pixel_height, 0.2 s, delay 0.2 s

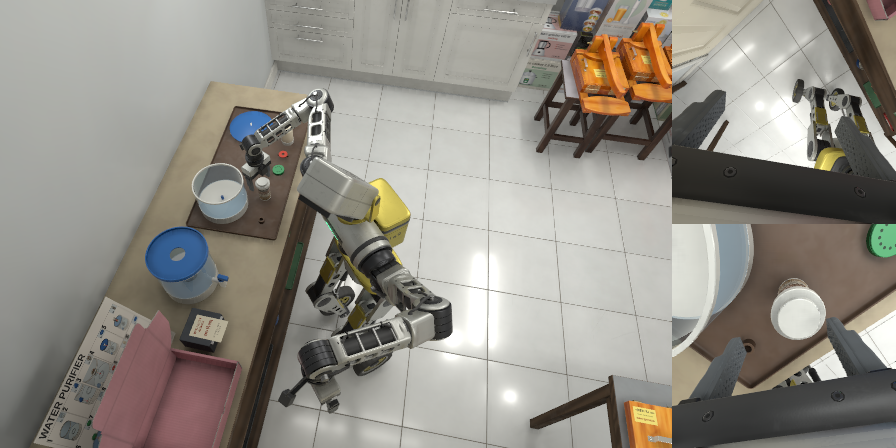R -287 1453 1118, 0 100 0, 62 0 78, 81. L -24 1083 246, 0 100 0, -49 0 87, 110. Base. Camera 1591, 1 85 53, 100 -1 0

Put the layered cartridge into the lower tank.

R261180110500500500500 L318384508 B500500500
